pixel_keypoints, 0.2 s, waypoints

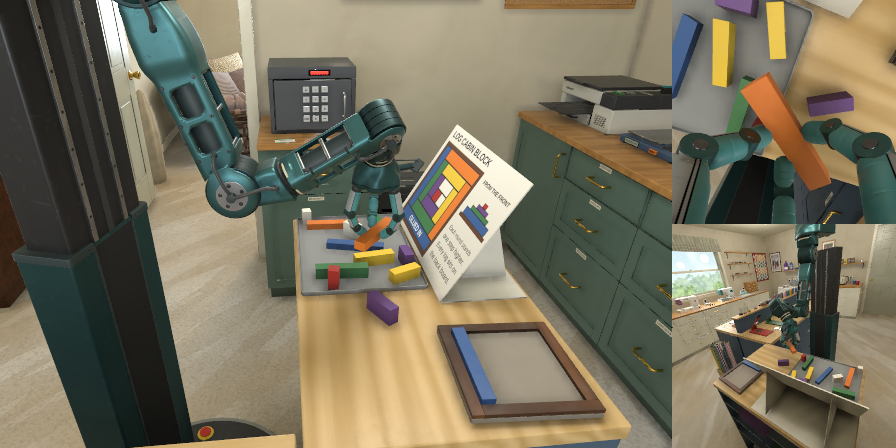R 72 6 913, -3 87 49, -9 49 -87, 28, tips 0 -20 152, 23 13 153, -18 10 152. Base. Camera 589, 0 -89 -46

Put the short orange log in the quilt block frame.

R562415439558496436557509449t500502500i494497498m503501500
